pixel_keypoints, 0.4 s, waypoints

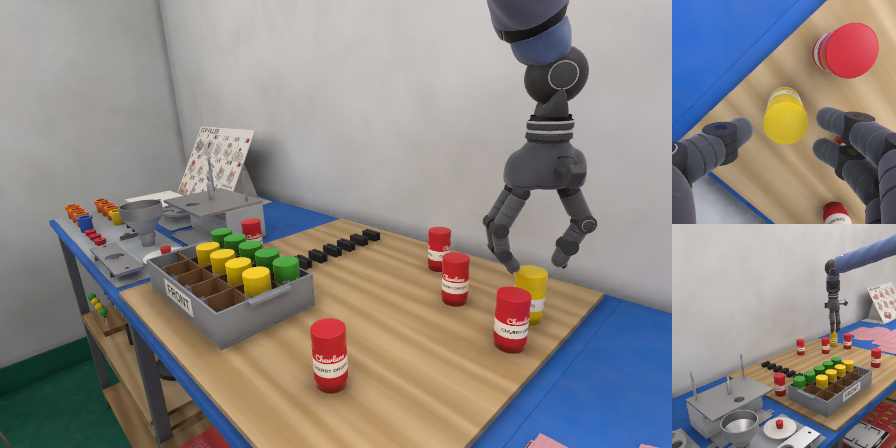R 310 49 631, 5 95 32, -100 3 6, 54, tips 0 -39 177, 15 37 178, -15 38 178. Base. Camera 388, -5 -95 -32

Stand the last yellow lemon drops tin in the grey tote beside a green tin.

R704450510717560510673561510t500500500i500500500m500500500 B500500500
